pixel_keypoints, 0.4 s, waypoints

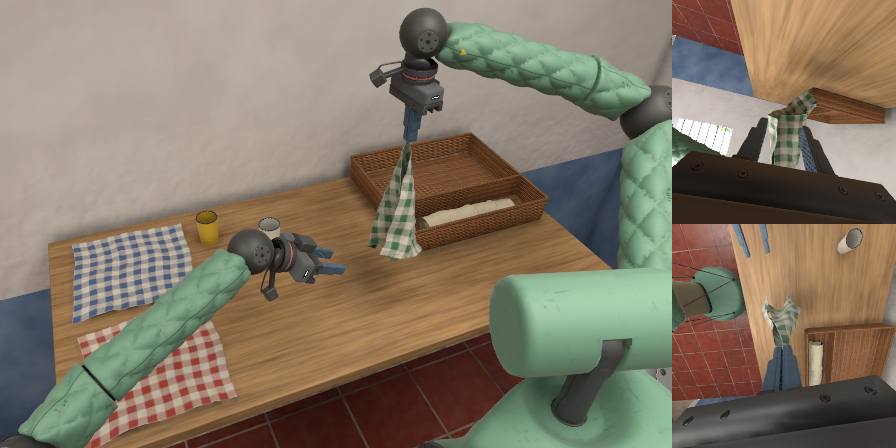R 153 -184 1134, -3 78 63, -52 -55 66, 1. L -6 80 1184, 75 13 65, -48 -56 67, 44. Base. Camera 1019, 4 -78 -63

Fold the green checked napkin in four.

R580283500577369500568362501 L462544499500540497513564501 B500500500
